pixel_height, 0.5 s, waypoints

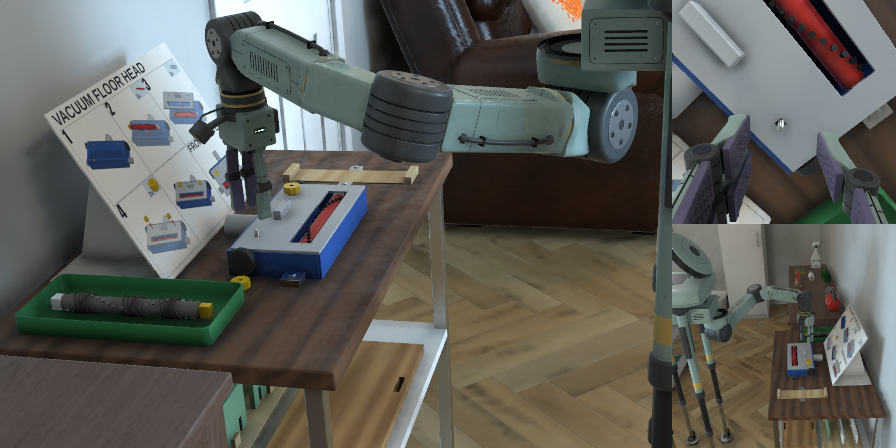R -168 594 1548, 0 100 1, 54 1 -84, 46. Base. Camera 696, -3 38 92, 100 8 0

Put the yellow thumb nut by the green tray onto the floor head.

R235231089500411499500 B500500500
